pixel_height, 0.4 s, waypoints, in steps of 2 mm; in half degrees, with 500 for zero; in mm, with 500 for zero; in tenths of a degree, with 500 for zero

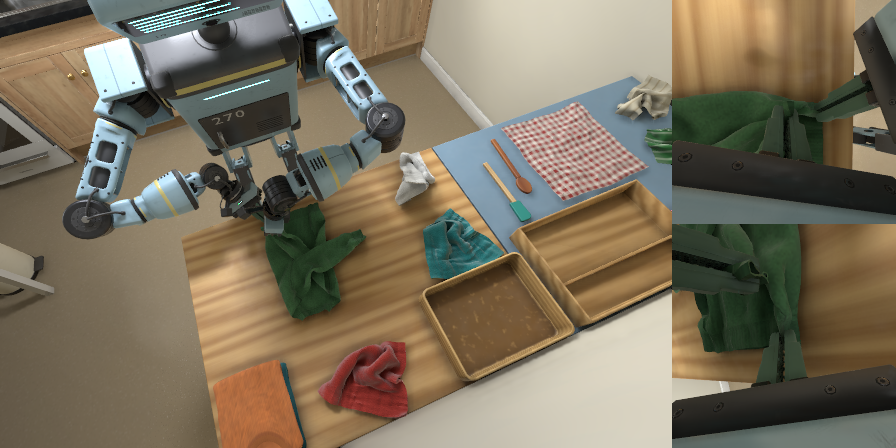R -270 880 496, 55 80 -23, -82 47 -32, 4. L -247 841 436, -36 93 1, -10 -5 99, 4. Base. Camera 1704, -4 88 47, 100 5 0

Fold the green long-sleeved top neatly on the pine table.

R265217412500500500502 L265230428500500500496 B500500500
